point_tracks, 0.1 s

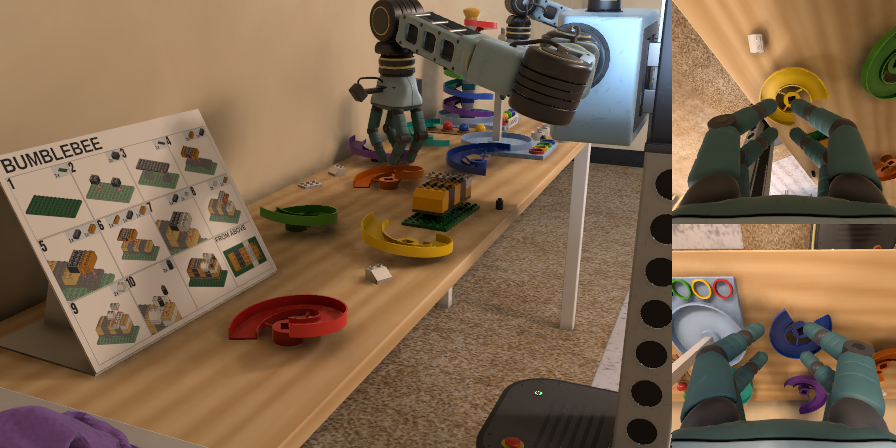R 443 -327 2057, -2 95 30, -44 26 -86, 40, tips 18 -28 131, 19 28 131, -19 27 131, -19 -27 131. L 101 -117 1386, 2 95 31, -56 -25 79, 13, tips 19 14 131, 19 -15 131, -19 -14 131, -19 14 131. Base. Camera 492, 0 -95 -30
0: (516.3, 43.1, 2.022)
1: (515.3, 90.7, 2.083)
2: (509.3, 93.6, 2.032)
3: (0.018, -0.028, 0.131)
4: (0.019, 0.028, 0.131)
5: (-0.019, 0.027, 0.131)
6: (-0.019, -0.027, 0.131)
10: (395.7, 81.8, 1.348)
11: (389.1, 151.6, 1.399)
12: (401.3, 155.2, 1.373)
13: (0.019, 0.014, 0.131)
14: (0.019, -0.015, 0.131)
15: (-0.019, -0.014, 0.131)
16: (-0.019, 0.014, 0.131)
base: (0.000, 0.000, 0.000)

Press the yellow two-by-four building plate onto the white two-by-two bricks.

0: (517.0, 43.3, 2.023)
1: (515.9, 90.8, 2.084)
2: (510.0, 93.7, 2.033)
10: (397.0, 80.8, 1.350)
11: (390.2, 150.6, 1.400)
12: (402.5, 154.2, 1.374)
base: (0.006, 0.010, 0.025)
